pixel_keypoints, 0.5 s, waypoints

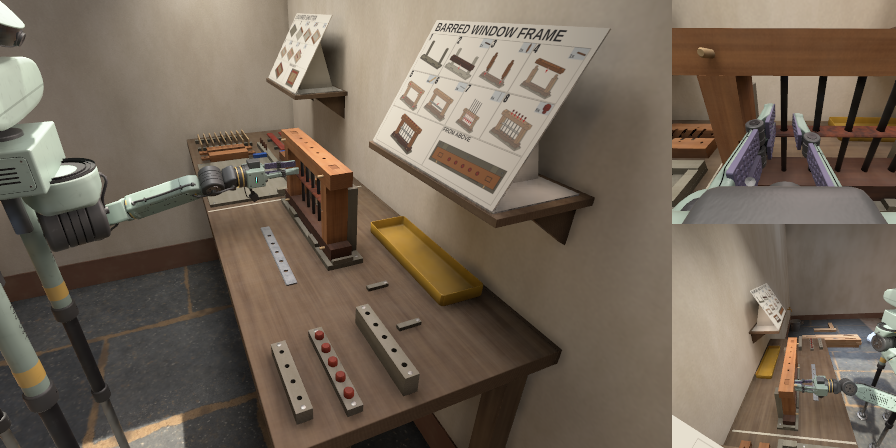R -139 -171 1269, 92 -18 34, 38 44 -81, 22. Base. Camera 622, 0 -88 -48

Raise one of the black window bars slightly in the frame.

R425424507461412507465419507 B500500500
